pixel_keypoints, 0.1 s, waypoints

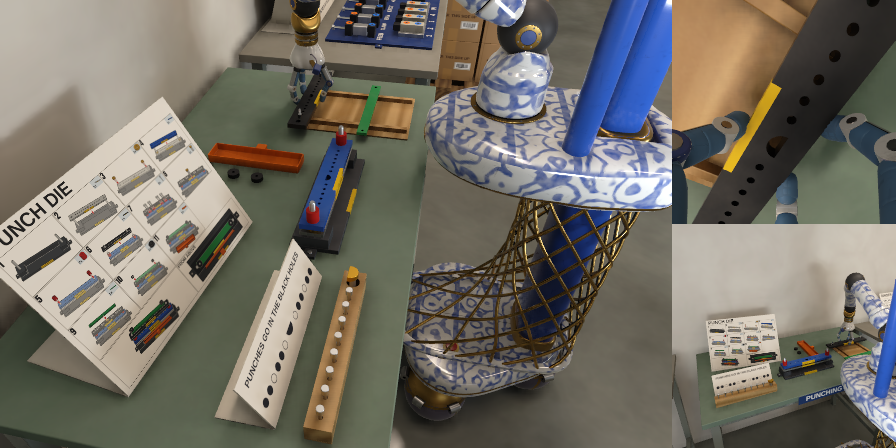R -75 -352 1405, 0 74 67, -98 -14 15, 57, tips 0 -36 148, 30 21 147, -31 21 147. Base. Camera 1530, 0 -75 -66

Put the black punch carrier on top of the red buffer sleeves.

R470237459484305461461302461t500531487i489478493m511478493 B500500500
